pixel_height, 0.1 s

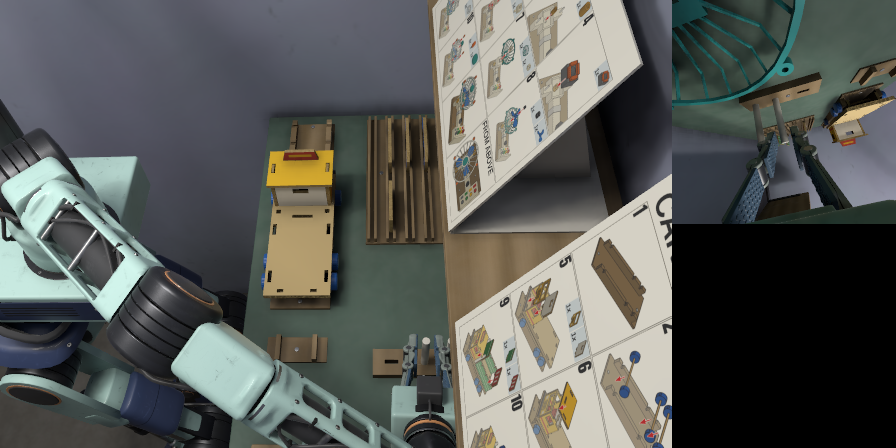R 68 939 422, 6 50 86, -100 0 7, 24. Base. Camera 1024, -6 82 57, 100 7 0

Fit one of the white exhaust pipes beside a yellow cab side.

R425348085500500500476 B500500500
